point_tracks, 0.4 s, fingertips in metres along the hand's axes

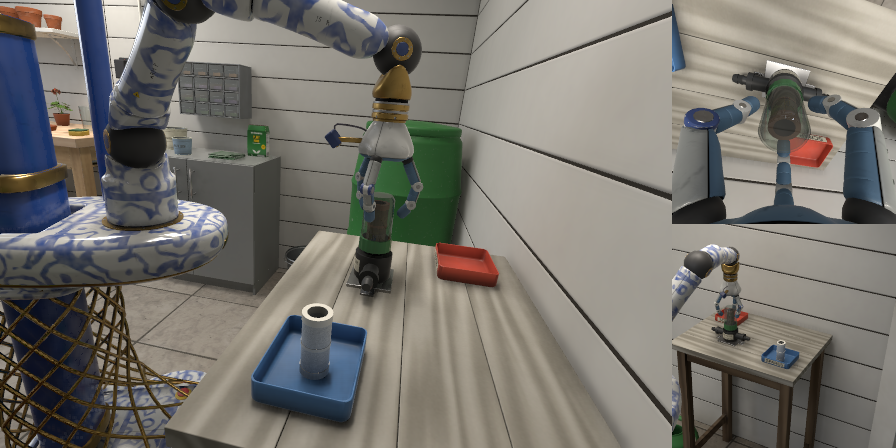R 76 -27 625, -7 95 32, 48 -25 84, 64, tips 0 -40 147, 34 19 146, -35 20 147. Camera 1150, 7 -94 -32
0: (386.2, 138.2, 0.586)
1: (368.7, 212.8, 0.589)
2: (386.7, 202.8, 0.660)
3 thumb: (0.000, -0.040, 0.147)
4 index: (0.034, 0.019, 0.146)
5 middle: (-0.035, 0.020, 0.147)

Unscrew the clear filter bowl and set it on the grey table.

0: (386.1, 137.9, 0.586)
1: (354.5, 206.3, 0.619)
2: (400.8, 208.1, 0.631)
3 thumb: (0.000, -0.040, 0.146)
4 index: (0.034, 0.020, 0.146)
